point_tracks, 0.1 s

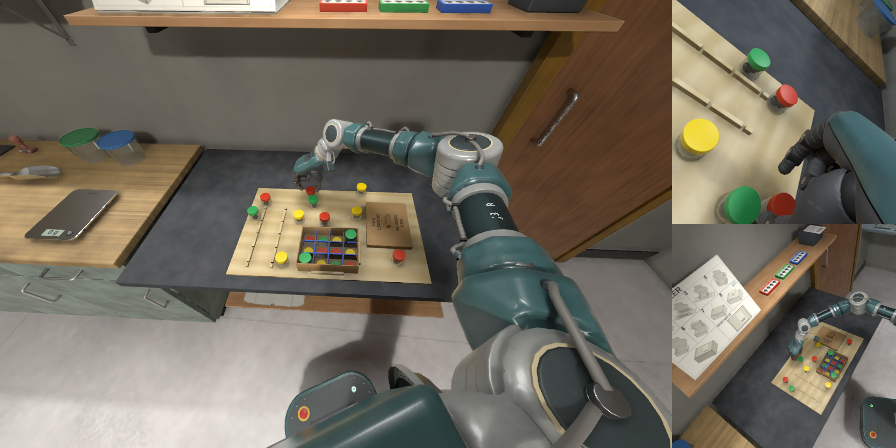R -91 -122 752, 1 57 82, -99 -8 7, 22, tips 15 21 125, 15 73 126, 7 43 74, -10 41 66, -22 39 59. Base. Head -21 52. Camera 610, 0 -61 -79
0: (303.3, 157.7, 0.654)
1: (314.1, 187.1, 0.751)
2: (301.8, 186.2, 0.754)
3: (0.015, 0.021, 0.125)
4: (0.015, 0.073, 0.126)
5: (0.007, 0.043, 0.074)
6: (-0.010, 0.041, 0.066)
7: (-0.022, 0.039, 0.059)
base: (0.000, 0.000, 0.000)
head: (-0.367, 0.906)

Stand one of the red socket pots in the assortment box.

0: (304.0, 157.3, 0.675)
1: (314.7, 184.5, 0.776)
2: (302.5, 184.2, 0.777)
5: (0.007, 0.044, 0.074)
